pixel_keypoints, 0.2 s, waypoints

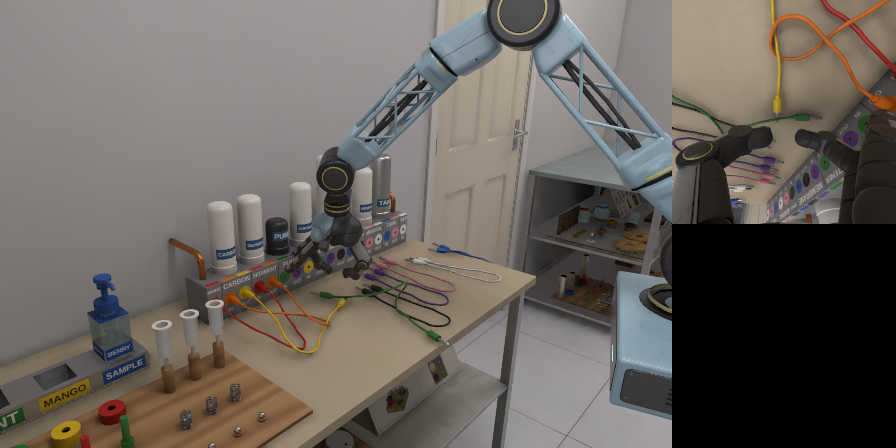R 4 120 1250, 1 85 52, -93 -19 32, 26, tips 0 -26 158, 30 116 165, 0 24 160, -30 125 157. Base. Camera 1415, 0 -95 -33

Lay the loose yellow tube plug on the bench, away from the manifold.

R500514502509578503495573502t500500500i500505495m500500500r500500500 B500500500
